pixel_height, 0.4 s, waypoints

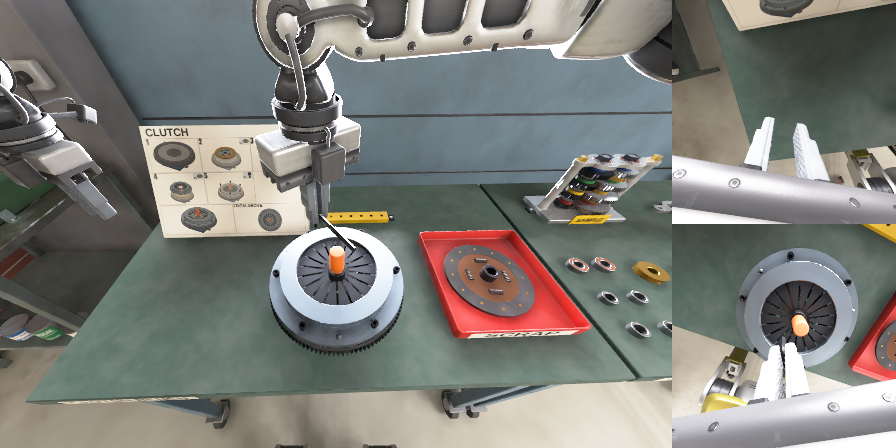R -29 221 246, 0 100 0, 80 0 60, 5. L -419 262 298, 0 100 0, 94 -1 -34, 24. Base. Head 0 45. Camera 494, 0 71 71, 100 0 0

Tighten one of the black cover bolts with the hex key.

R335229259499399500495 L098208233 B500500500
